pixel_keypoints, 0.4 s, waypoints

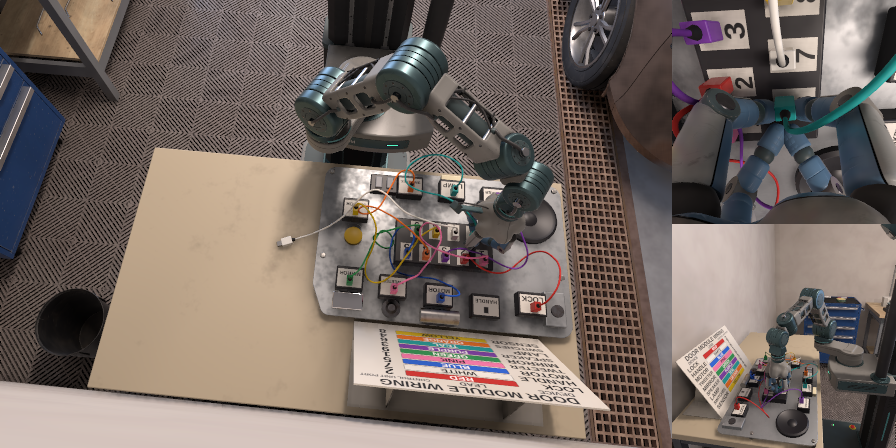R 340 28 1078, -2 37 93, 80 -55 24, 10, tips 0 -20 156, 23 0 157, 0 9 151, -9 0 151. Base. Camera 1074, 1 -38 -93

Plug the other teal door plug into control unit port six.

R662487499636526497652508501t500493501i503500499m500517505r483500505 B500500500
